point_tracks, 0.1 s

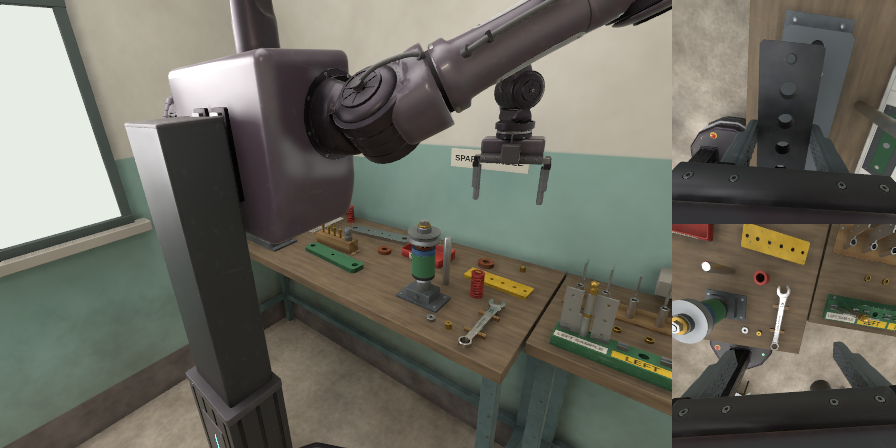R 361 -60 724, 7 93 37, 87 12 -48, 110. L -354 -60 1366, 7 92 37, 67 -32 67, 56. Base. Camera 561, -8 -92 -37
0: (512.3, 136.9, 0.680)
1: (473.0, 192.2, 0.755)
2: (541.2, 197.3, 0.693)
10: (241.2, 178.7, 1.321)
11: (254.3, 205.2, 1.391)
12: (238.3, 210.8, 1.340)
base: (0.000, 0.000, 0.000)

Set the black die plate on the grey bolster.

0: (512.5, 136.9, 0.679)
1: (473.2, 192.3, 0.755)
2: (541.4, 197.4, 0.693)
10: (236.5, 183.0, 1.327)
11: (248.8, 209.5, 1.394)
12: (234.5, 214.4, 1.351)
